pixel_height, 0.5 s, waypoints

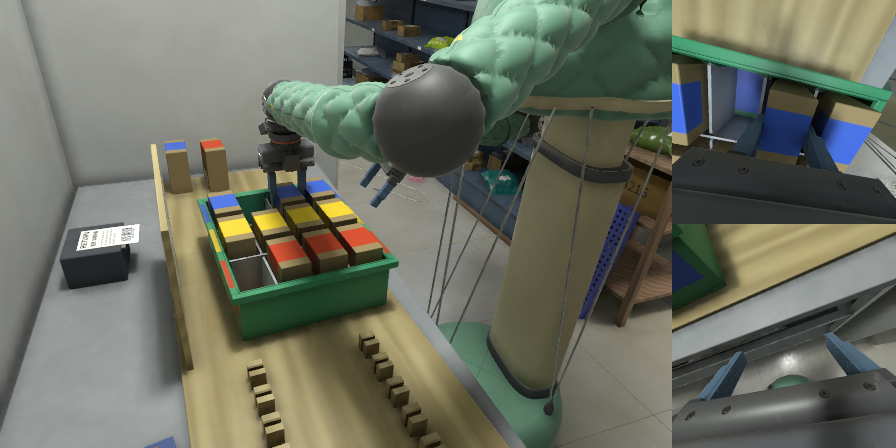R 101 560 1144, -56 82 -10, -17 0 98, 110. L -98 474 939, 0 100 -1, 92 0 39, 52. Base. Camera 597, 1 50 87, 100 -2 0

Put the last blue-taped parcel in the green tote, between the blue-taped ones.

R369191037 L287193130500500500515 B500500500
